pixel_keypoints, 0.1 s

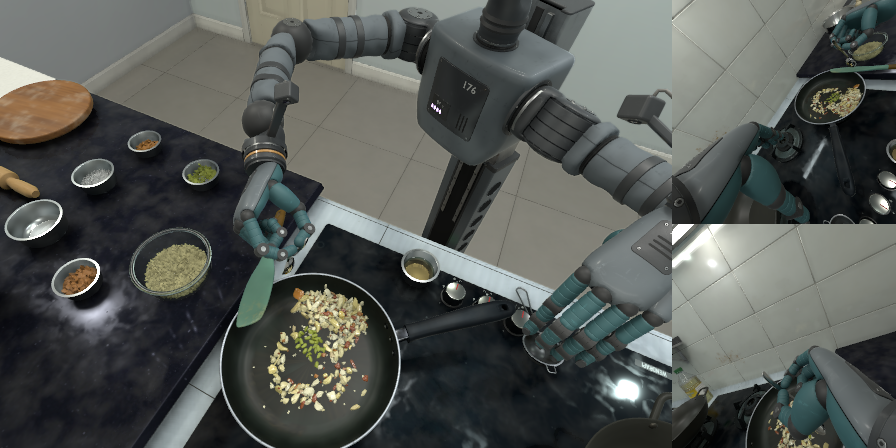R -48 40 491, 63 77 -5, -64 49 -59, 0, tips 18 36 106, 19 53 109, 6 44 63, -10 43 57, -22 42 52. L 260 87 421, -3 59 81, 82 -45 36, 96, tips 15 12 123, 21 -106 124, 4 -106 125, -13 -107 122, -28 -104 102. Camera 628, 3 -59 -80

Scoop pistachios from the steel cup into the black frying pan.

R390400545449497544435510540t500506497i501494496m500500500r500500500l500500500 L804526499760576499699658499
